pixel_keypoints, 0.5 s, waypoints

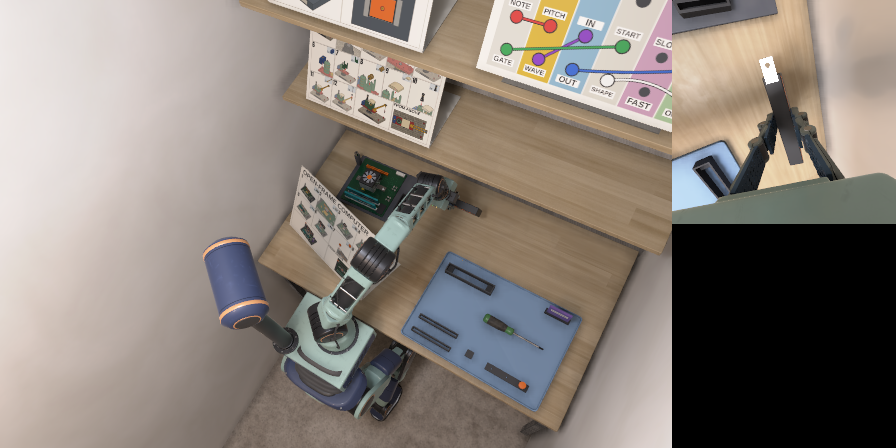R 398 -80 1819, 43 13 89, 42 -91 -7, 25. Base. Camera 1800, -19 -41 -89

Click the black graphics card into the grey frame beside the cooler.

R590405535596421535600408535
